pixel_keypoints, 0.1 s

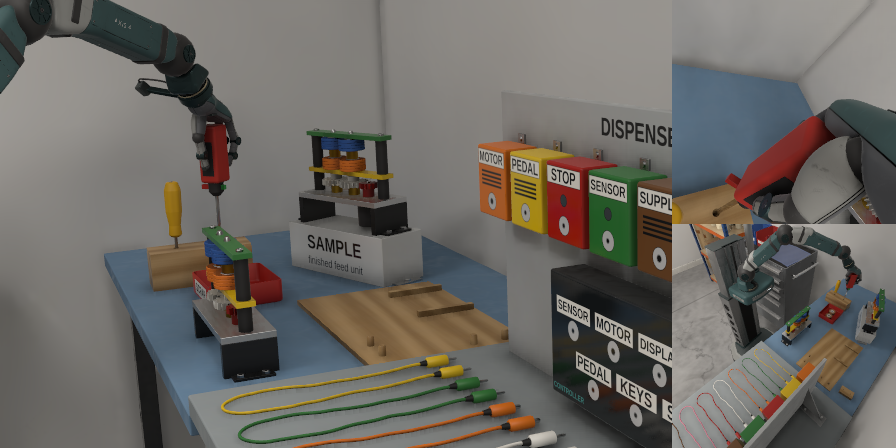R -228 -119 2006, 3 97 23, 55 -21 81, 36, tips 16 21 124, 20 71 125, 4 73 125. Base. Camera 1320, -6 -98 -20

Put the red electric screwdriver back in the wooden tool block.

R375325502372422505386417499t502537486i499474492m501487496 B500500500
